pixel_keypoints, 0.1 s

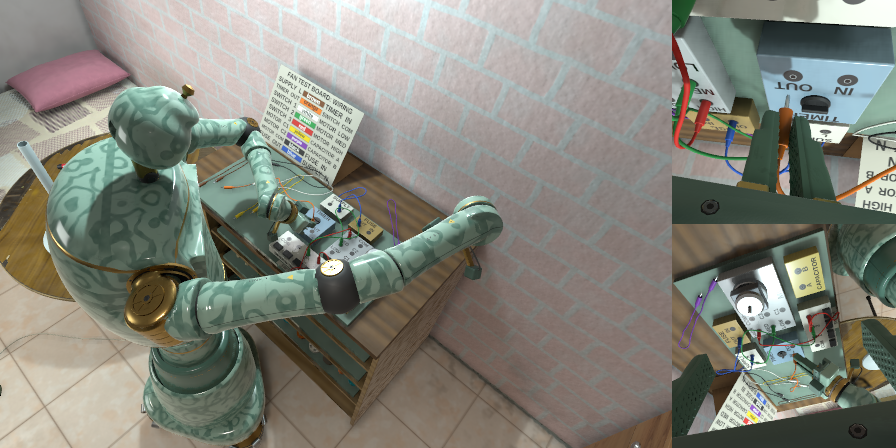R 191 67 962, -33 35 88, -73 49 -47, 110. L -82 -4 1344, 46 22 86, -57 -67 47, 10. Base. Camera 1948, 7 -63 -77

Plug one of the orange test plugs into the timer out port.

R612517500 L453485505472496503475502506 B500500500
